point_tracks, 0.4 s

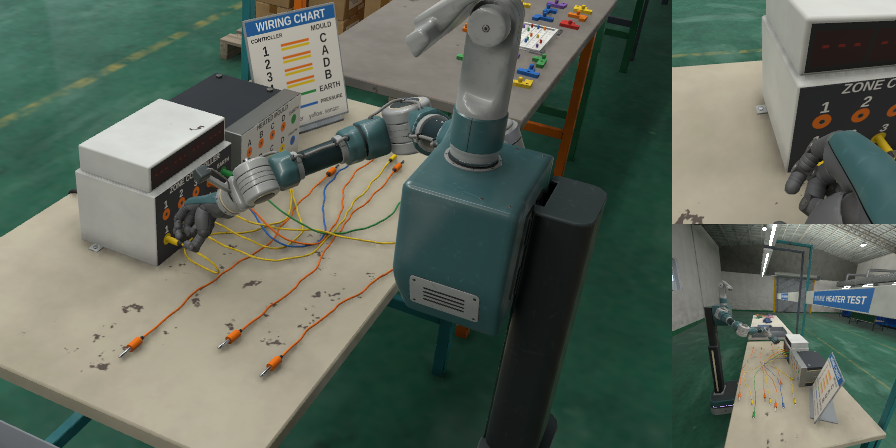R -301 43 1769, -46 87 17, -52 -42 74, 13, tips 17 27 106, 17 67 108, 6 43 74, -10 41 66, -21 40 59. Base. Camera 1948, 7 -85 -53
0: (207.6, 191.0, 1.749)
1: (184.0, 248.6, 1.757)
2: (177.3, 241.1, 1.782)
3: (0.017, 0.027, 0.106)
4: (0.017, 0.067, 0.108)
5: (0.006, 0.043, 0.074)
6: (-0.010, 0.041, 0.066)
7: (-0.021, 0.040, 0.059)
base: (0.000, 0.000, 0.000)

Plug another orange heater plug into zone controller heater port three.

0: (178.2, 229.3, 1.682)
1: (164.3, 292.7, 1.687)
2: (152.0, 286.0, 1.704)
7: (-0.021, 0.039, 0.060)
